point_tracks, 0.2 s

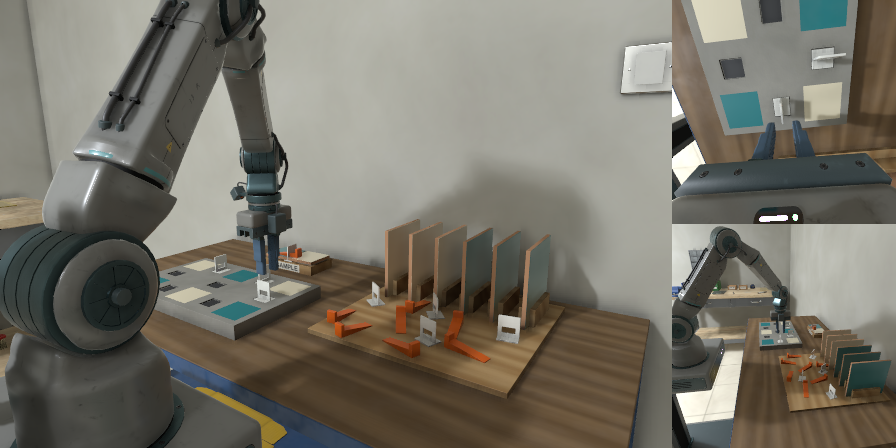R -141 87 938, 2 97 22, 61 -19 77, 24. Base. Camera 1202, -2 -98 -21
0: (263.5, 207.9, 0.912)
1: (258.7, 268.0, 0.922)
2: (274.2, 262.5, 0.955)
base: (0.000, 0.000, 0.000)

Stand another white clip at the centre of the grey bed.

0: (283.6, 204.7, 0.888)
1: (278.1, 266.4, 0.898)
2: (294.0, 261.0, 0.931)
